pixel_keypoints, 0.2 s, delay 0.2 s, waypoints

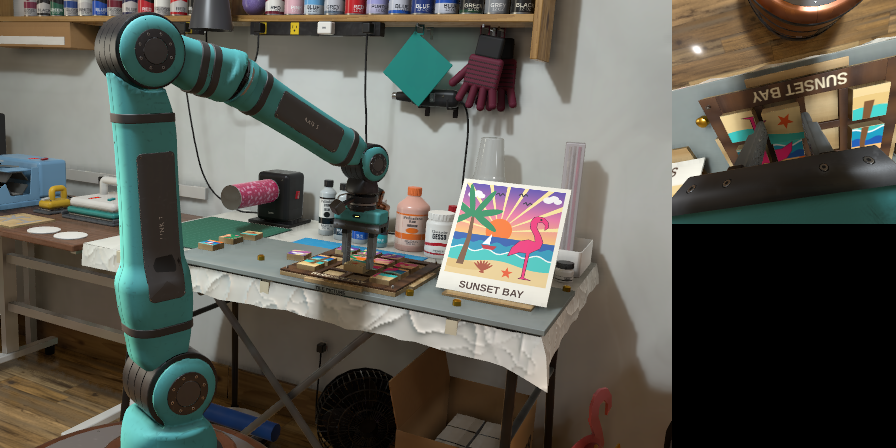R 49 84 1547, -6 98 20, -89 -14 44, 47. Camera 440, 5 -98 -19

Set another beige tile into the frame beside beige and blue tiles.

R525481500534562501511556499
